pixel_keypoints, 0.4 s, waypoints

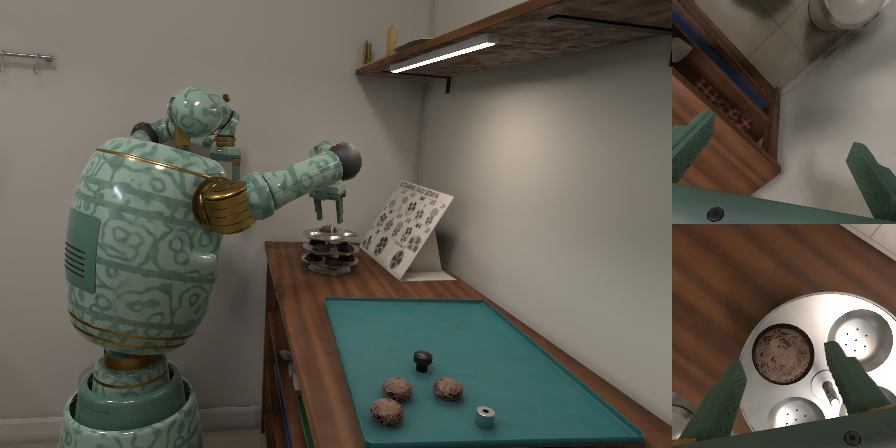R -20 -20 1598, 8 91 40, 86 14 -49, 66. L -376 -141 1666, -6 98 19, -72 -18 67, 110. Base. Camera 450, 6 -98 -19

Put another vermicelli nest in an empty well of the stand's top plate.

R495436440486489443510495441 L389383500378433500400440500 B500500500
